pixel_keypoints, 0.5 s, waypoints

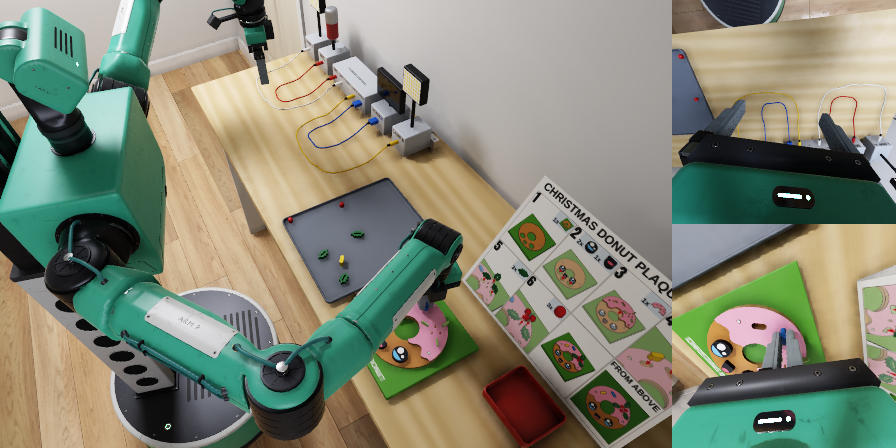R 190 166 987, 5 63 77, 97 -23 12, 8. L -193 -410 1211, 6 63 77, -21 -75 63, 110. Base. Camera 925, -6 -63 -77

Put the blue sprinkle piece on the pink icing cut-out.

R594571505583619505592616504 L417198500 B500500500
